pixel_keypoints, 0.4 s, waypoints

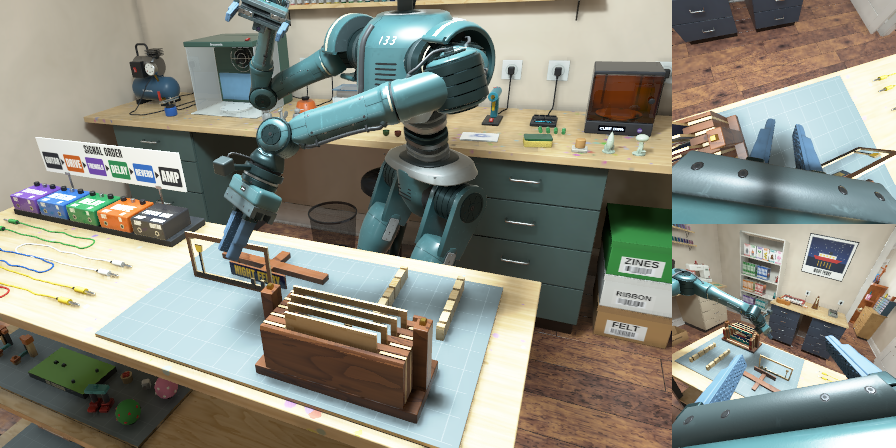R -190 -462 1142, -12 65 -75, -93 -33 -14, 110. L -184 43 850, -42 90 10, -55 -34 76, 26. Base. Camera 1402, -6 -89 -46

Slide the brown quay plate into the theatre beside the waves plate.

R429179500 L418431538390499575387516571 B500500500
